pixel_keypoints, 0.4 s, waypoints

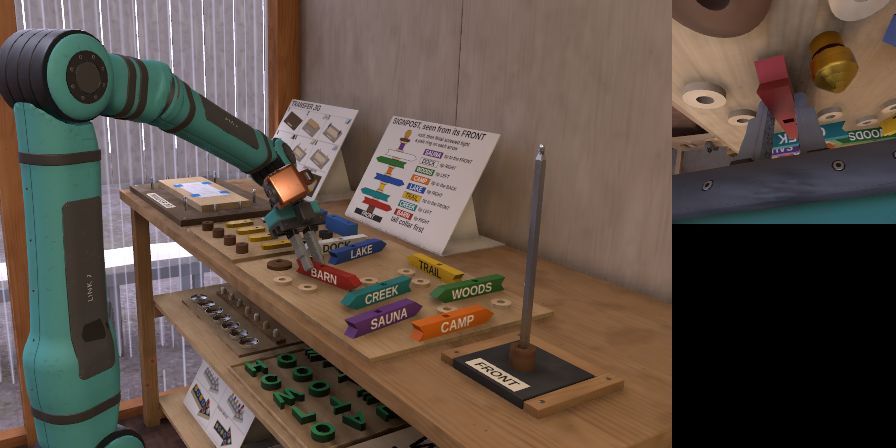R -45 77 1381, 39 90 -20, 73 -17 67, 21. Camera 1288, 1 -97 -26

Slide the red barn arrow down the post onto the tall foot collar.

R466412462485496466493494456
